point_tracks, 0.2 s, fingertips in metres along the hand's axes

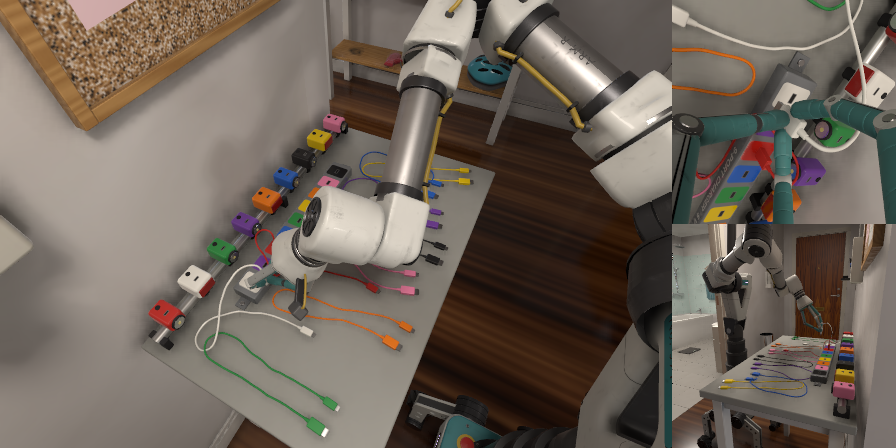R -121 99 668, -43 34 84, -76 -63 -14, 6, tips 0 -2 197, 13 6 198, -12 6 198. Base. Camera 681, -4 -62 -79
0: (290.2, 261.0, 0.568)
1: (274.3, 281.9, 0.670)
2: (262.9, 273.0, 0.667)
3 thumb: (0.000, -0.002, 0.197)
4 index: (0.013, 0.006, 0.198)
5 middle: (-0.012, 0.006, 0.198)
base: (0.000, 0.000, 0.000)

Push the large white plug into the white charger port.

0: (290.7, 262.4, 0.572)
1: (273.3, 281.5, 0.674)
2: (264.7, 274.8, 0.671)
3 thumb: (0.000, 0.001, 0.196)
4 index: (-0.005, 0.002, 0.192)
5 middle: (0.005, 0.002, 0.192)
